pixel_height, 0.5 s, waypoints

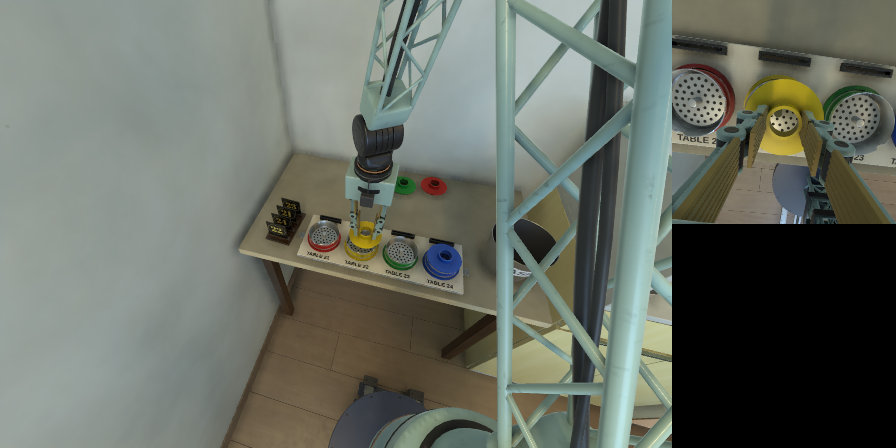R 93 651 492, 2 100 1, 96 -2 -27, 43. Base. Camera 758, 0 79 62, 100 0 0

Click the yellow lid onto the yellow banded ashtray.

R362232092499499503494 B500500500
